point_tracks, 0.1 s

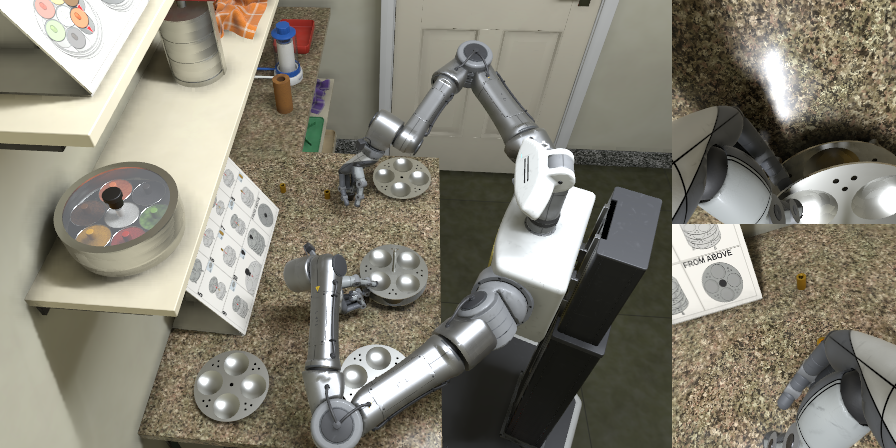R 44 -63 1614, 0 99 15, -67 -11 74, 13, tips 15 30 134, 16 72 135, 7 47 80, -11 43 71. L 90 163 1466, 91 -11 39, 17 -76 -62, 0, tips 16 -37 133, 18 -56 133, 7 -48 68, -11 -47 60. Base. Camera 2141, -4 -64 -77
0: (351.1, 157.4, 1.596)
1: (354.9, 201.0, 1.602)
2: (346.8, 200.0, 1.626)
3: (0.015, 0.030, 0.134)
4: (0.016, 0.072, 0.135)
5: (0.007, 0.047, 0.080)
6: (-0.011, 0.043, 0.071)
10: (327.0, 294.6, 1.419)
11: (371.3, 284.4, 1.460)
12: (369.6, 289.8, 1.473)
13: (0.016, -0.037, 0.133)
14: (0.018, -0.056, 0.133)
15: (0.007, -0.048, 0.068)
16: (-0.011, -0.047, 0.060)
base: (0.000, 0.000, 0.000)

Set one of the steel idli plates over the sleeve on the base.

0: (350.9, 157.4, 1.596)
1: (354.8, 201.1, 1.602)
2: (346.7, 200.1, 1.626)
3: (0.016, 0.031, 0.134)
4: (0.016, 0.071, 0.135)
10: (326.4, 295.3, 1.419)
11: (370.8, 284.4, 1.458)
12: (368.9, 290.9, 1.473)
14: (0.017, -0.067, 0.135)
15: (0.007, -0.048, 0.074)
16: (-0.011, -0.045, 0.066)
